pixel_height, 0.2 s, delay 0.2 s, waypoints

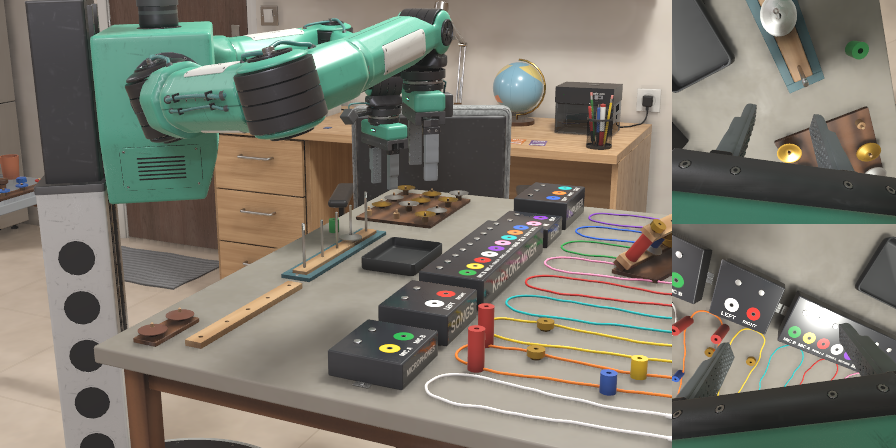R 131 324 1479, 0 100 0, -12 0 99, 110. L 89 447 1897, 0 100 0, -46 0 89, 56. Base. Camera 569, -1 27 96, 100 2 0

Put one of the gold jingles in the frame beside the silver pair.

R422163245500500500500 L415186092500500500500 B500500500
